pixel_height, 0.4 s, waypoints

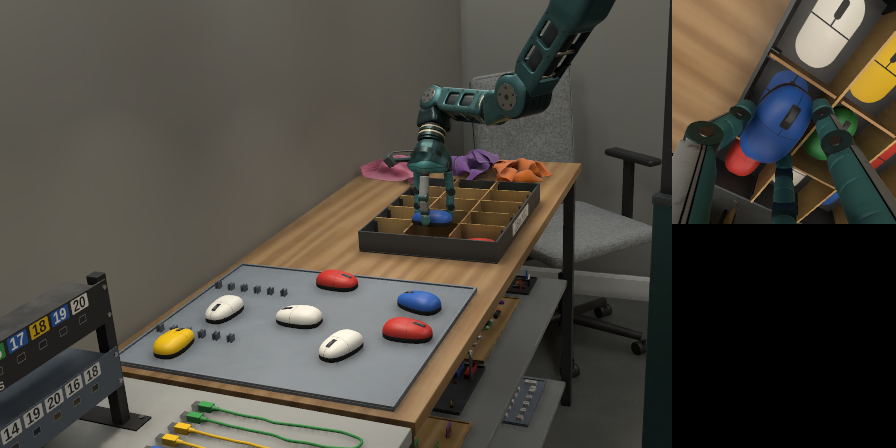R 167 610 1828, -3 100 -6, 38 7 92, 63, tips 0 -39 161, 33 19 164, -37 21 164. Base. Camera 701, -2 32 95, 100 7 0

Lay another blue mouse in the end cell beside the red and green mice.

R430223060500500500485t500506499i496498500m504498500 B500500500
